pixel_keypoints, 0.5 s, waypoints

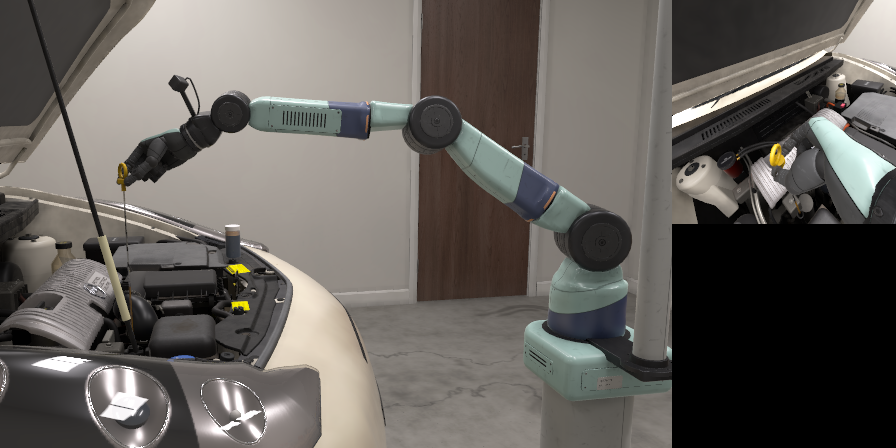R -394 -84 1192, -55 75 -38, -68 -14 72, 7, tips 16 32 124, 16 61 125, 7 45 63, -10 43 56, -22 41 51. Camera 1211, 0 -99 -17

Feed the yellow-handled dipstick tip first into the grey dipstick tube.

R333375501294442503289441499t502516495i502485495m500500500r500499500l500500500
